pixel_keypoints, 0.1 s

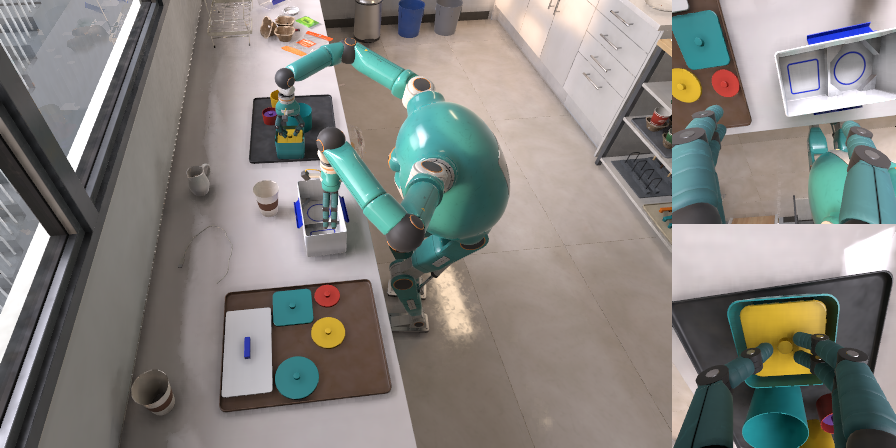R -180 -359 1787, 0 67 74, -100 0 0, 22, tips 0 -21 145, 12 18 146, -12 18 146. L -12 -55 1331, 0 66 75, 7 -75 66, 126, tips 0 75 145, 12 -74 147, -12 -74 147. Base. Camera 2025, 0 -66 -75

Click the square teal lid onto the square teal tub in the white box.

R451318493460358494446358494t500498500i500503500m500503500 B500500500
